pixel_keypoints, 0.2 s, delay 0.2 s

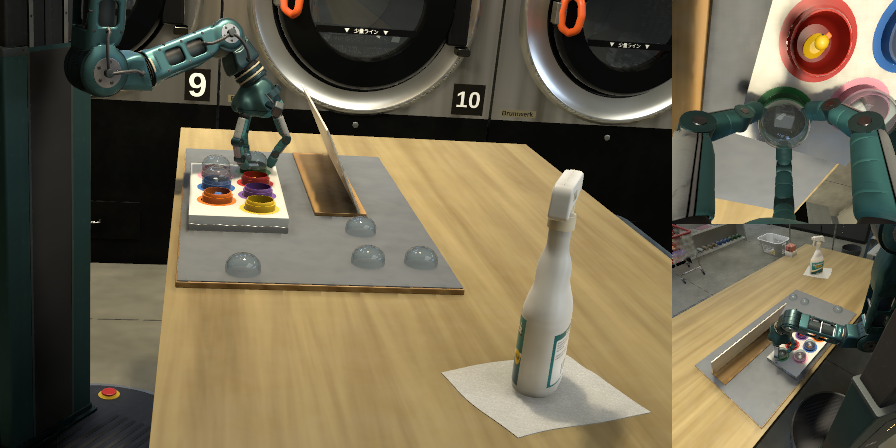R -161 -127 1950, -8 95 31, -100 -8 -1, 47, tips 0 -32 152, 28 16 152, -28 16 151. Base. Camera 560, 8 -95 -31

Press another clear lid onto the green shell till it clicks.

R421322502430412502404409502t500523490i471483485m527484487 B500500500
